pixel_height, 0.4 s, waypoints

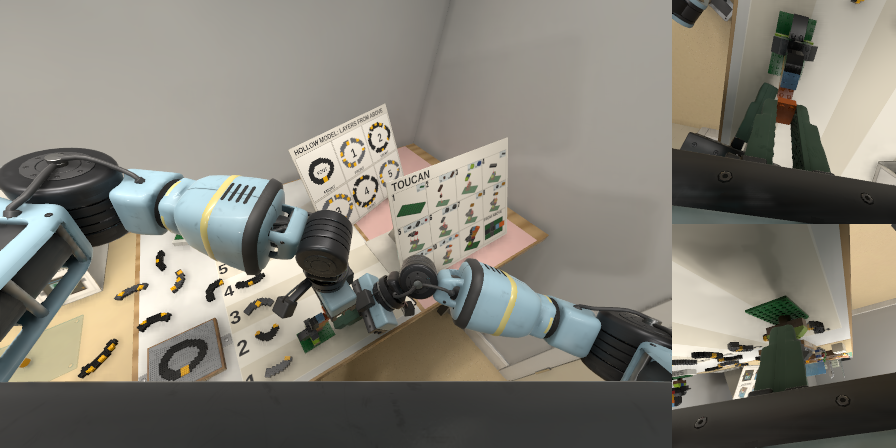R 9 546 192, -72 66 -20, 26 0 -97, 0. L -15 469 199, 0 100 0, -51 0 86, 15. Base. Head 0 48. Camera 594, 0 74 67, 100 0 0

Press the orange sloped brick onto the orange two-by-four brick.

R333325029500500500501 L328307109500500500485 B500500500
